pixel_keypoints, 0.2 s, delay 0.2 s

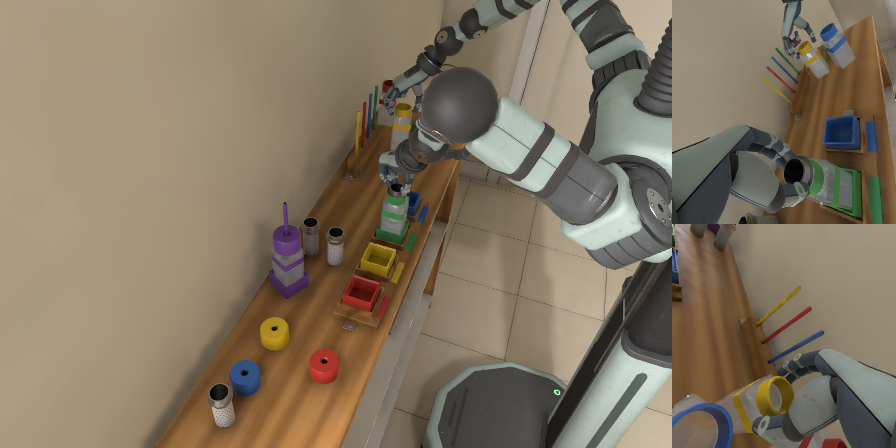R 176 -299 1440, -3 73 68, -99 8 -13, 52, tips 13 7 105, 20 72 105, 5 72 105, -8 34 56. L 126 -78 1146, 0 72 70, 48 62 -63, 25, tips 13 -18 104, 20 -57 106, 5 -56 105, -8 -36 47. Base. Camera 875, 2 -73 -68

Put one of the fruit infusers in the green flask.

R571265500577327500555329501t500507500i500492500m500493500r500500500 L564370498566451497553430500t500502500i500499500m500499500r500501501 B500500500
